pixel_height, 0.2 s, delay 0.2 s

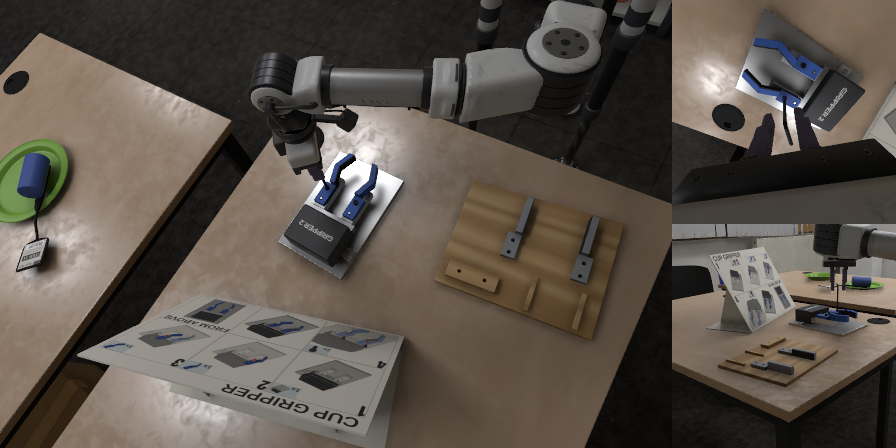R -180 680 405, 0 100 -1, 15 -1 -99, 28. Camera 821, -19 90 38, 98 21 0

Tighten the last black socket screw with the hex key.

R315163146500495500504
